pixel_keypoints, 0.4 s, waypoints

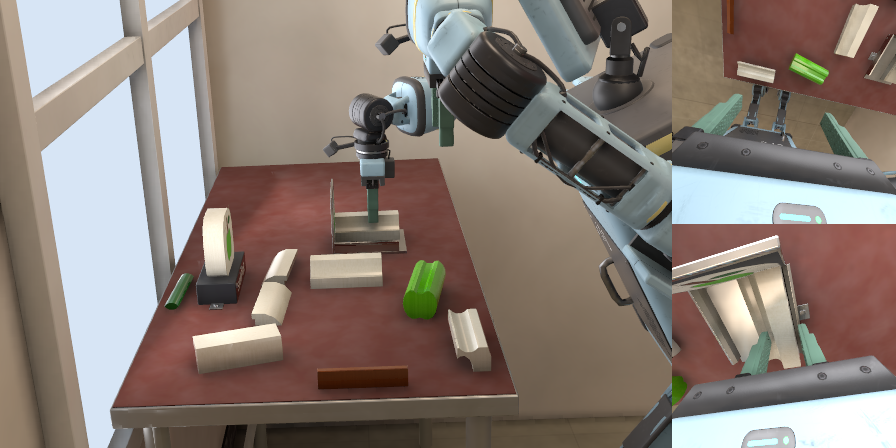R 75 -22 1869, 3 95 32, 1 -32 95, 39. L 161 -145 1382, 5 94 34, 1 -35 94, 110. Base. Camera 1556, -5 -94 -34

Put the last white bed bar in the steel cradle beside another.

R535387496536480496535467496 L604237500 B500500500
